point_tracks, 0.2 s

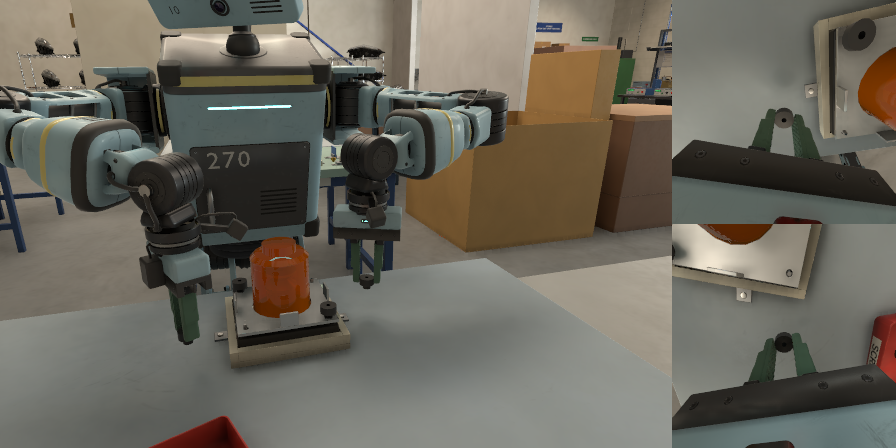R -212 145 636, 1 95 31, 62 24 -75, 24. L 54 89 786, 1 95 32, -99 -4 14, 25. Base. Camera 404, -1 -95 -31
0: (174.9, 246.2, 0.598)
1: (180.1, 319.1, 0.652)
2: (191.4, 331.7, 0.619)
10: (366.9, 208.0, 0.748)
11: (353.2, 272.9, 0.789)
12: (378.6, 274.3, 0.783)
base: (0.000, 0.000, 0.000)

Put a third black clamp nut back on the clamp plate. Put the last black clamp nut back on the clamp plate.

0: (189.0, 236.5, 0.600)
1: (193.2, 314.5, 0.642)
2: (204.5, 317.2, 0.634)
10: (350.8, 200.8, 0.751)
11: (345.5, 267.3, 0.786)
12: (356.5, 265.8, 0.792)
